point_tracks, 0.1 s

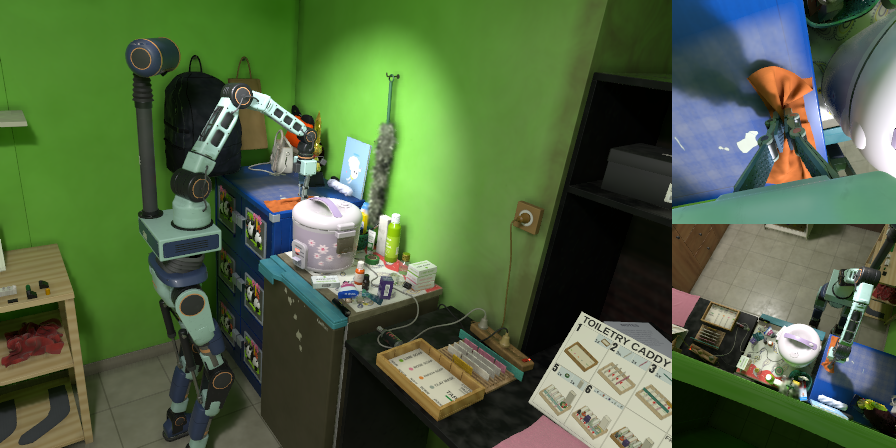R -143 -105 2154, -8 92 37, 56 35 -75, 4. Base. Camera 920, 8 -92 -38
0: (303.4, 171.6, 2.109)
1: (300.4, 197.6, 2.163)
2: (303.1, 199.4, 2.145)
base: (0.000, 0.000, 0.000)

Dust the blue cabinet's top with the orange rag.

0: (315.5, 172.9, 2.120)
1: (312.4, 198.8, 2.173)
2: (315.1, 200.4, 2.156)
